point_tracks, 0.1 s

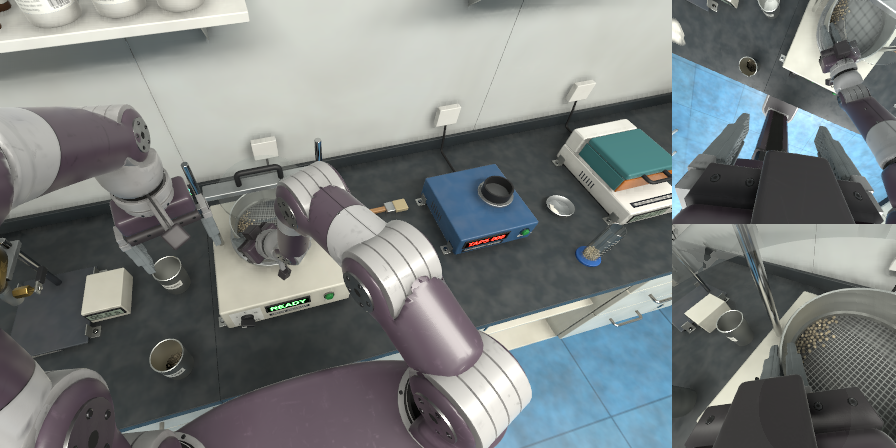R -247 42 934, -69 -3 72, 54 -68 49, 11. L -242 39 565, 0 59 81, 87 -40 29, 94. Camera 962, 0 -59 -81
0: (265.2, 242.4, 0.847)
1: (235.9, 243.4, 0.927)
2: (243.9, 234.9, 0.942)
10: (148.9, 198.3, 0.468)
11: (216.1, 232.9, 0.581)
12: (143.8, 263.1, 0.548)

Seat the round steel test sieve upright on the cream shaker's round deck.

0: (265.5, 241.6, 0.847)
1: (237.8, 240.8, 0.929)
2: (243.0, 235.3, 0.939)
10: (149.0, 198.6, 0.467)
11: (216.2, 233.1, 0.580)
12: (143.8, 263.4, 0.548)
